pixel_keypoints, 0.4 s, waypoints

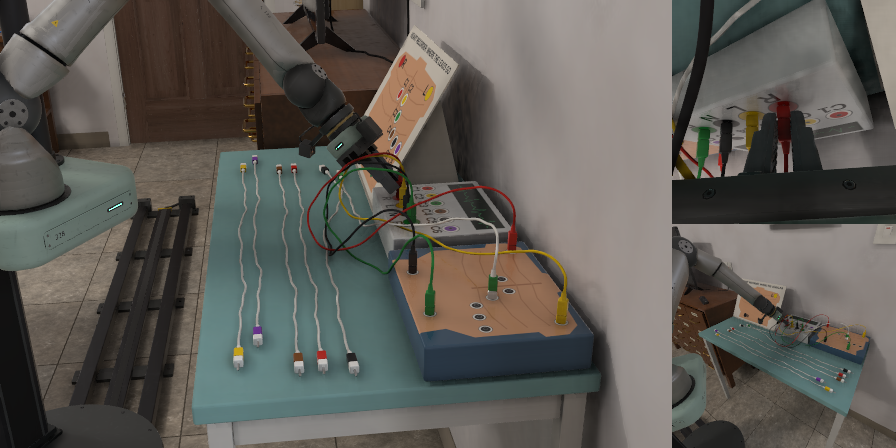R 97 -69 1382, 66 75 5, 37 -38 85, 11. Base. Camera 567, -3 -92 -39

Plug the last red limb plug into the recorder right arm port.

R510361500551447496559433505 B500500500
